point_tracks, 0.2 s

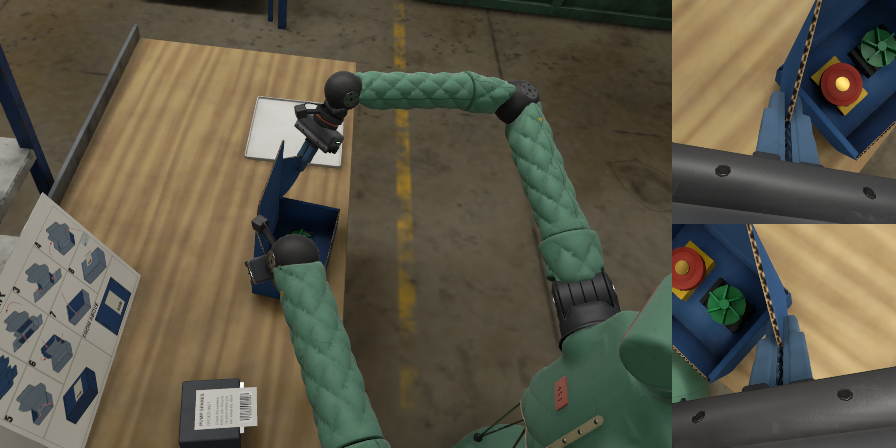R -87 -142 1410, -50 77 40, -67 -64 39, 2. L -145 92 1207, -35 15 92, 89 -26 38, 2. Base. Camera 2019, 10 -64 -76
0: (323.4, 122.4, 1.362)
1: (301.8, 166.8, 1.405)
2: (295.9, 161.4, 1.414)
10: (280.0, 262.4, 1.096)
11: (269.5, 265.8, 1.211)
12: (259.5, 268.9, 1.203)
base: (0.000, 0.000, 0.000)

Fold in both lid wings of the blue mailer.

0: (333.0, 133.4, 1.348)
1: (304.8, 172.7, 1.398)
2: (301.4, 166.9, 1.408)
10: (297.6, 255.8, 1.116)
11: (276.4, 262.4, 1.223)
12: (268.8, 267.2, 1.212)
